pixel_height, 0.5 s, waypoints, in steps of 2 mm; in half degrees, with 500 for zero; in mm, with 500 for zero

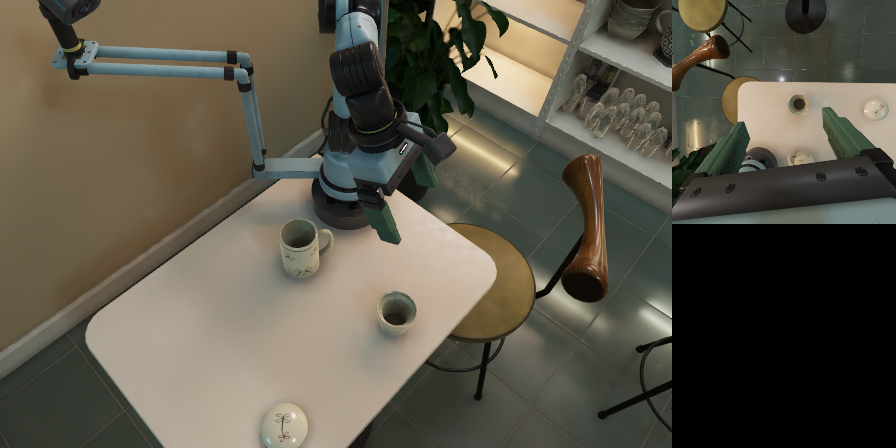R 95 524 412, 34 93 -11, -53 9 -84, 94. Camera 1610, 0 81 59, 100 0 0

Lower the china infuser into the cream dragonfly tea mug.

R408211536497477508500
